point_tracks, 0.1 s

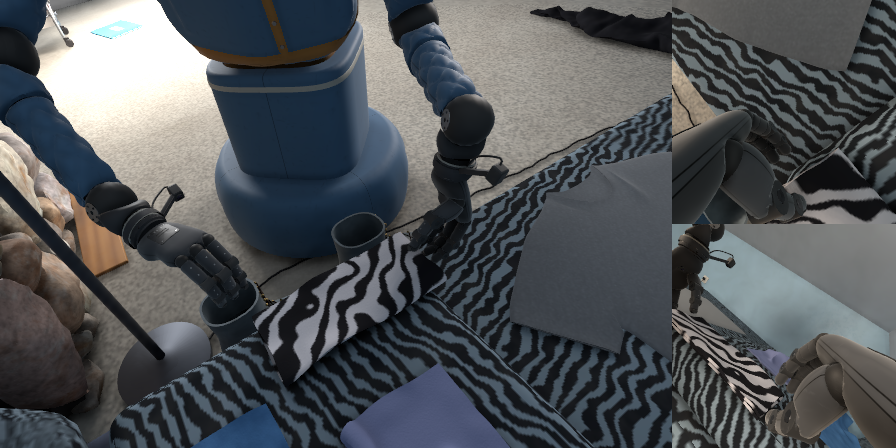R -161 92 603, 58 76 29, 60 -15 -79, 31, tips 17 23 123, 26 70 125, 6 70 124, -15 70 121. L 153 41 682, -57 79 22, -63 -25 -73, 50, tips 17 -14 124, 27 -80 125, 6 -80 124, -16 -80 121. Camera 826, -12 -70 -70
0: (172.3, 223.5, 0.567)
1: (221.6, 284.8, 0.623)
2: (234.7, 283.8, 0.583)
3: (0.017, 0.023, 0.123)
4: (0.026, 0.070, 0.125)
5: (0.006, 0.070, 0.124)
6: (-0.015, 0.070, 0.121)
10: (470.3, 189.7, 0.656)
11: (414.8, 242.4, 0.656)
12: (434.1, 251.1, 0.707)
13: (0.017, -0.014, 0.124)
14: (0.027, -0.080, 0.125)
15: (0.006, -0.080, 0.124)
16: (-0.016, -0.080, 0.121)

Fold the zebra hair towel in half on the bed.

0: (172.2, 223.5, 0.567)
1: (221.4, 284.9, 0.623)
2: (234.7, 283.8, 0.583)
3: (0.017, 0.022, 0.124)
4: (0.025, 0.070, 0.125)
10: (467.6, 191.5, 0.654)
11: (411.9, 244.3, 0.655)
12: (431.5, 252.9, 0.706)
13: (0.017, -0.013, 0.124)
